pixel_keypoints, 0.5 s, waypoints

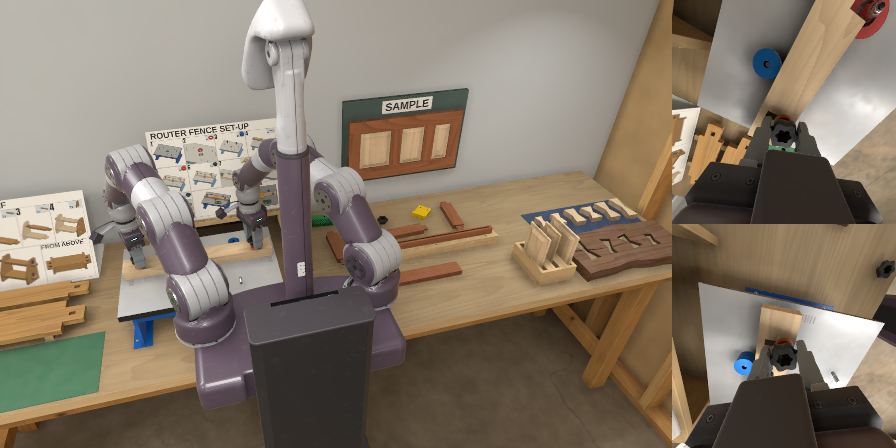R -251 51 1521, 0 80 60, 62 47 -63, 35. L -578 104 1447, -1 80 60, 56 50 -66, 36. Base. Camera 1173, 1 -80 -60

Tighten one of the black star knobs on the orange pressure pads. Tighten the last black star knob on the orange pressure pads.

R415476499421517499414530499 L293503499297558500308544498 B500500500
